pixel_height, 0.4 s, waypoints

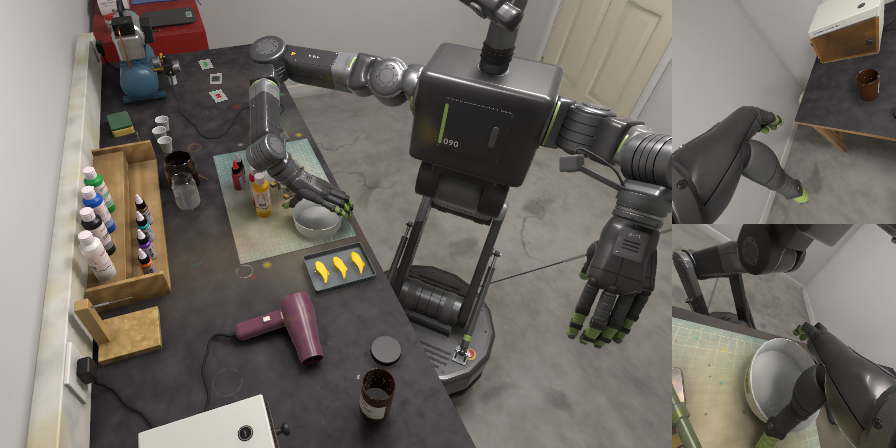R -37 822 850, 6 100 -1, 99 -6 -11, 96, tips 15 -36 106, 21 130 107, 4 131 107, -13 131 104, -30 123 85. L 372 556 386, 0 100 0, 44 0 90, 96, tips 15 12 123, 21 -106 124, 4 -106 125, -13 -107 122, -28 -104 102. Camera 856, 1 72 70, 100 -1 0

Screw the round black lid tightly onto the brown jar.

R316174154t500500500i500500499m500501499r500501499l500501498
